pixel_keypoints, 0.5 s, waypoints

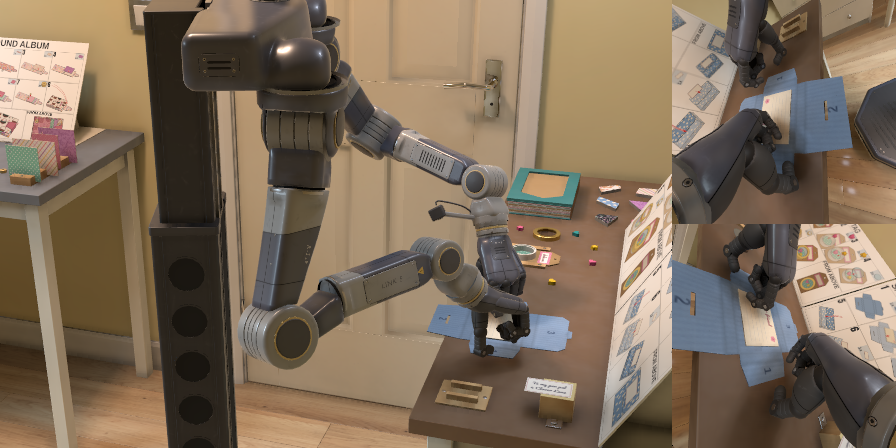R 284 215 1677, 19 95 26, 83 -30 47, 24, tips 16 20 106, 16 74 108, 6 44 74, -10 40 66, -21 39 60. L 286 159 1841, -2 87 49, -24 -48 84, 22, tips 16 -20 106, 17 -71 105, 6 -43 74, -10 -40 66, -21 -39 59. Base. Camera 857, -1 -92 -38

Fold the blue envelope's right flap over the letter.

R653591501654696499676682501t500500500i500500500m501500500r500500499l500500499 L657547502646618504655640501t500500500i498492506m500500500r500500500l500500500
